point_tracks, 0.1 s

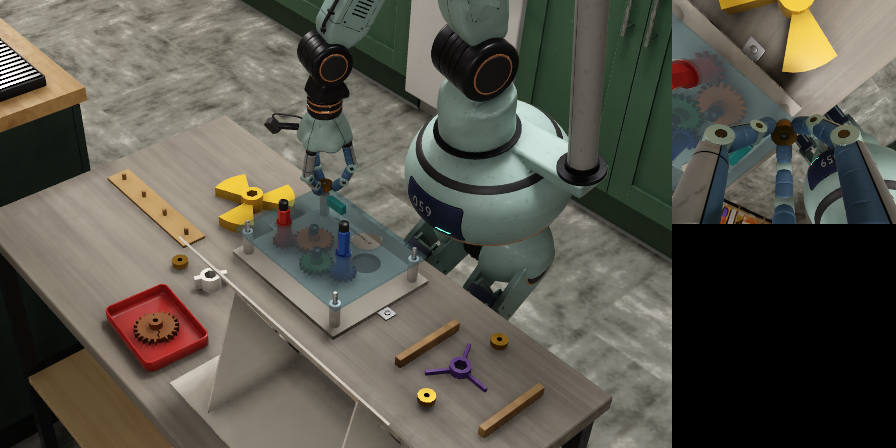R -20 -73 1765, -1 78 62, 58 -50 64, 21, tips 0 -18 146, 16 9 146, -16 9 146. Base. Camera 1115, 2 -78 -63
0: (323.7, 124.8, 1.690)
1: (316.7, 187.4, 1.752)
2: (330.2, 176.4, 1.778)
3: (0.000, -0.018, 0.146)
4: (0.016, 0.009, 0.146)
5: (-0.016, 0.009, 0.146)
base: (0.000, 0.000, 0.000)

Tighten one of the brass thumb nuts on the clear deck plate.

0: (324.4, 124.7, 1.690)
1: (318.4, 184.5, 1.758)
2: (329.9, 179.3, 1.771)
3: (0.000, -0.002, 0.138)
4: (-0.006, 0.000, 0.134)
5: (0.004, -0.005, 0.133)
